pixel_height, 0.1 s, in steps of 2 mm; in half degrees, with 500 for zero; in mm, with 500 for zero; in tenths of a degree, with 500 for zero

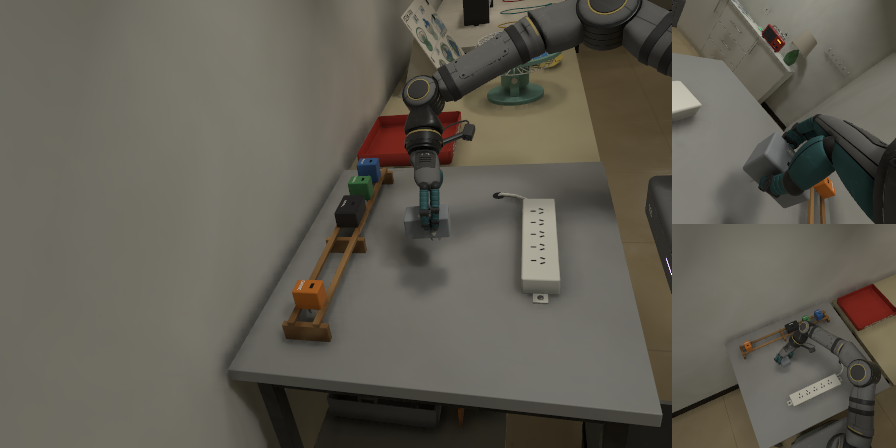R 77 497 798, -5 98 -19, -20 -20 -96, 42, tips 13 9 104, 18 63 105, 3 64 105. Base. Camera 1399, -9 51 85, 98 18 0

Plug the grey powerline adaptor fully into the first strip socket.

R457216451497452499485t501519497i500489498m500493498
